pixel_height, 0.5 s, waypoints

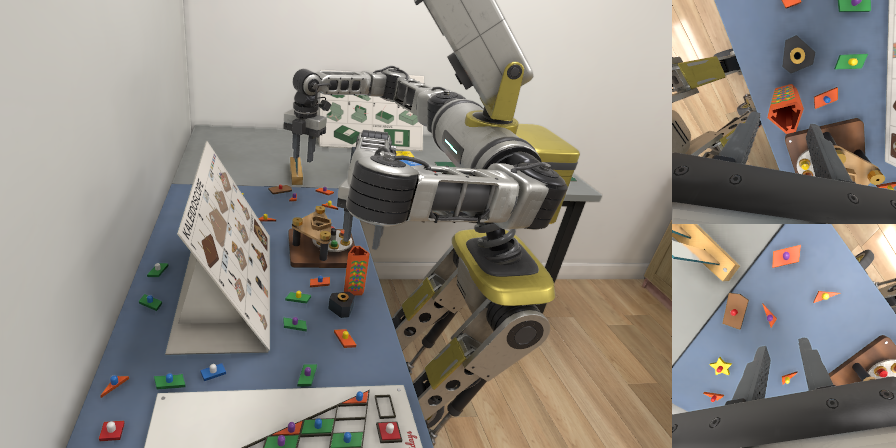R -48 524 1303, 0 100 0, 90 0 -44, 34. L 102 535 886, 1 100 0, -93 0 37, 55. Base. Camera 675, 4 49 87, 100 -9 0

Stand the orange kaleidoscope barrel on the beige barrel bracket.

R302155151500500500500 L358253102500504501500 B500500500
